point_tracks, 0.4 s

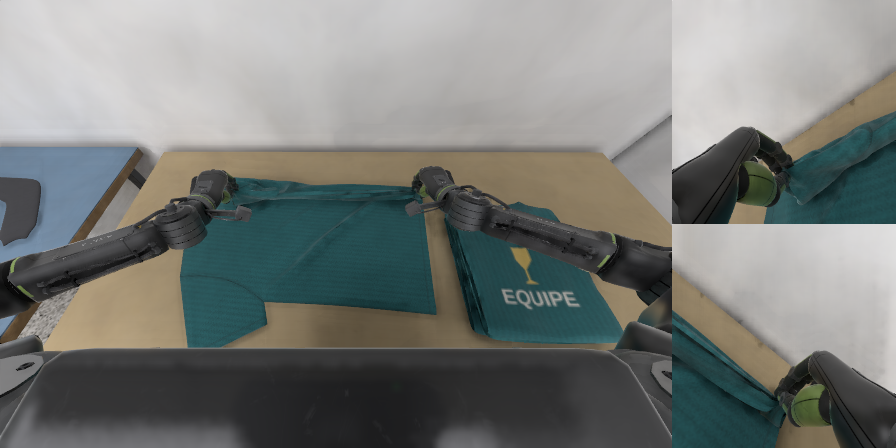R 237 -99 654, -2 14 99, -8 -99 14, 0, tips 16 55 119, 21 58 126, 4 56 126, -12 50 122, -28 52 109. L -281 -84 607, -5 8 100, 9 99 -8, 0, tips 13 -49 120, 25 -54 125, 4 -57 126, -12 -50 122, -27 -53 110. Base. Head 0 57. Camera 548, 0 -54 -84
0: (435.2, 174.4, 0.535)
1: (416.5, 192.5, 0.653)
2: (415.6, 185.9, 0.655)
3: (0.016, 0.055, 0.119)
4: (0.021, 0.058, 0.126)
5: (0.004, 0.056, 0.126)
6: (-0.012, 0.050, 0.122)
7: (-0.028, 0.052, 0.109)
10: (208.4, 180.0, 0.487)
11: (231.3, 195.7, 0.606)
12: (230.9, 188.5, 0.608)
13: (0.013, -0.049, 0.120)
14: (0.025, -0.054, 0.125)
15: (0.004, -0.057, 0.126)
16: (-0.012, -0.050, 0.122)
17: (-0.027, -0.053, 0.110)
base: (0.000, 0.000, 0.000)
head: (0.001, 1.001)

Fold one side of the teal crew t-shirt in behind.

0: (433.8, 178.0, 0.539)
1: (415.4, 195.4, 0.656)
2: (414.5, 188.8, 0.659)
3: (0.020, 0.076, 0.104)
4: (0.019, 0.035, 0.115)
5: (0.005, 0.045, 0.120)
10: (210.2, 190.3, 0.498)
11: (232.4, 203.8, 0.617)
12: (232.0, 196.6, 0.618)
13: (0.020, -0.075, 0.104)
14: (0.020, -0.036, 0.115)
15: (0.004, -0.046, 0.120)
16: (-0.012, -0.051, 0.122)
head: (-0.001, 1.001)
